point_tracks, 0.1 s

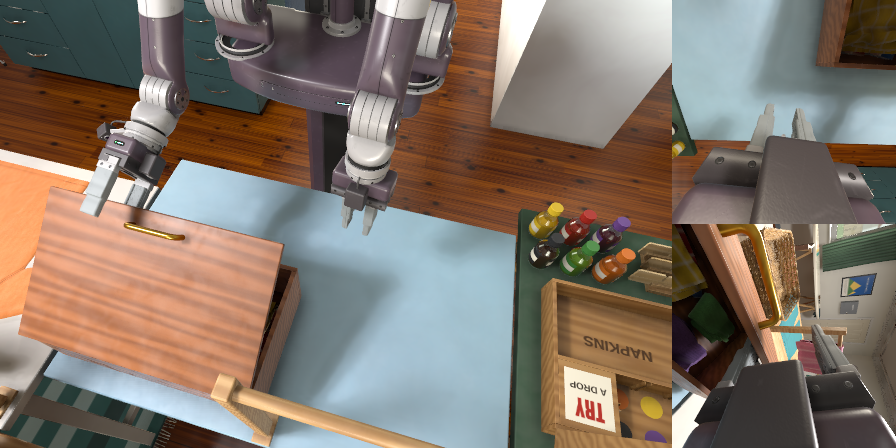R -369 -17 668, -33 93 -16, -11 -21 -97, 76. L 39 -3 733, -7 66 75, -92 -34 21, 28. Base. Camera 1657, 1 -55 -84
0: (139.5, 146.9, 0.687)
1: (127.1, 219.3, 0.714)
2: (88.9, 205.4, 0.621)
10: (364.8, 171.0, 0.643)
11: (344.2, 216.8, 0.738)
12: (369.2, 225.9, 0.728)
base: (0.000, 0.000, 0.000)

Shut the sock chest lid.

0: (150.4, 148.6, 0.714)
1: (136.2, 218.3, 0.738)
2: (101.5, 203.4, 0.646)
10: (364.9, 171.0, 0.643)
11: (344.3, 216.8, 0.739)
12: (369.3, 225.9, 0.728)
